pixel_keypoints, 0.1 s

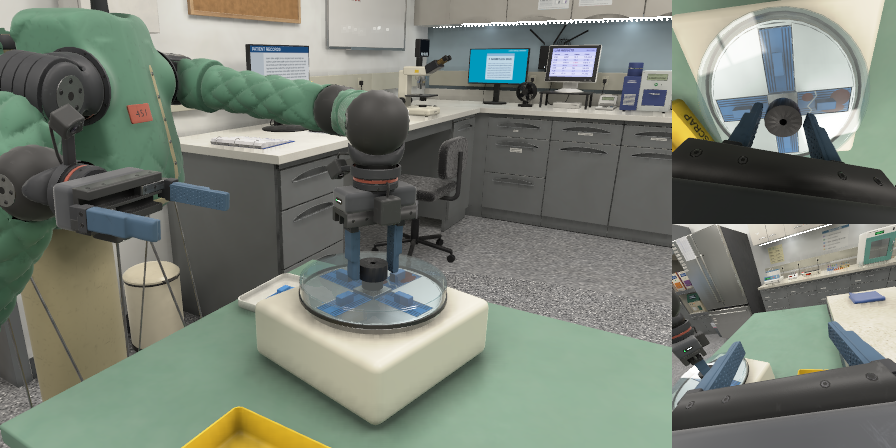R -155 -11 542, 93 17 -31, -35 26 -90, 110. L 55 63 769, 0 95 30, 90 -13 41, 54. Camera 441, 0 -95 -30

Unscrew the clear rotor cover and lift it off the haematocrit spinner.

R260455500 L538443500562563479511561521
